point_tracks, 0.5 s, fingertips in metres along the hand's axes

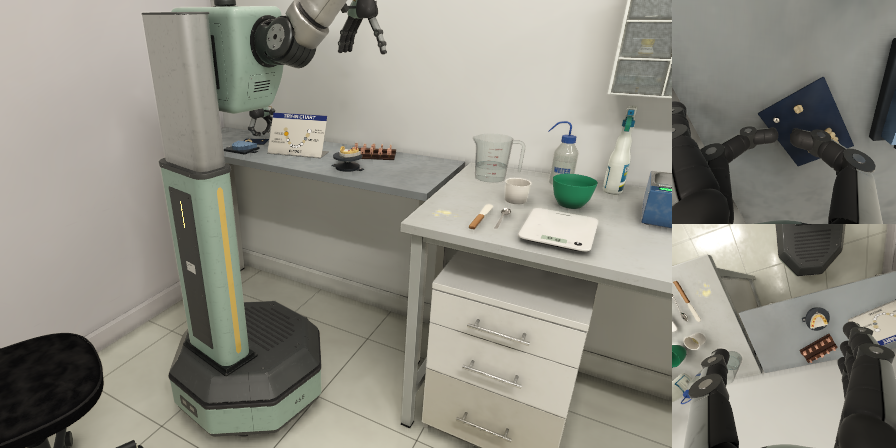R 85 -543 1484, 2 91 41, -75 -25 61, 126, tips 0 -75 145, 23 74 147, 0 74 147, -23 74 147. L -337 -403 2183, 4 90 44, -67 35 -65, 12, tips 0 15 129, 23 -102 129, 0 -14 130, -23 -103 129. Base. Camera 1350, -1 -91 -41
0: (362.5, 4.2, 1.435)
1: (381.7, 47.7, 1.440)
2: (344.4, 46.2, 1.529)
3 thumb: (0.000, -0.075, 0.145)
4 index: (0.023, 0.074, 0.147)
5 middle: (0.000, 0.074, 0.147)
6 ring: (-0.023, 0.074, 0.147)
10: (257.8, 107.7, 2.130)
11: (258.0, 135.0, 2.173)
12: (263.4, 133.4, 2.193)
13 thumb: (0.000, 0.015, 0.129)
14 index: (0.023, -0.102, 0.129)
15 middle: (0.000, -0.014, 0.130)
16 ring: (-0.023, -0.103, 0.129)
base: (0.000, 0.000, 0.000)

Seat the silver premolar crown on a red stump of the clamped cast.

10: (260.0, 109.3, 2.138)
11: (260.1, 136.5, 2.181)
12: (265.4, 134.8, 2.202)
13 thumb: (0.000, 0.016, 0.129)
16 ring: (-0.023, -0.102, 0.129)
